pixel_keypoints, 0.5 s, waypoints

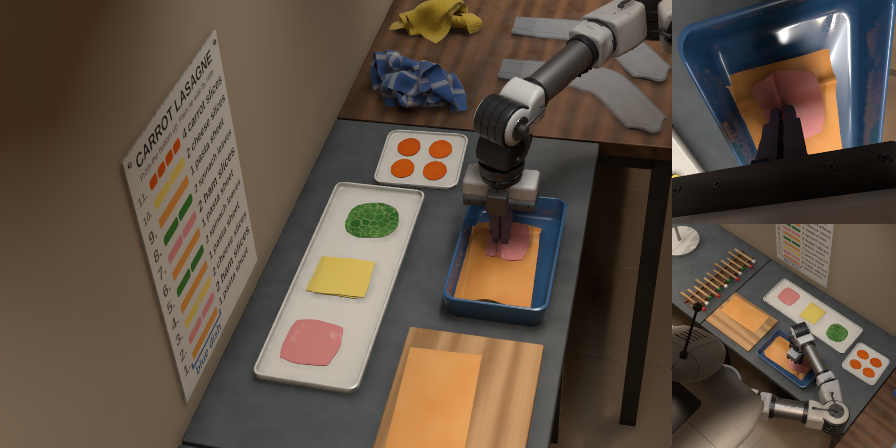R 264 17 1725, 10 75 65, 96 11 -27, 3. Base. Camera 1980, -9 -76 -64

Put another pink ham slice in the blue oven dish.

R662433502645516505679522500
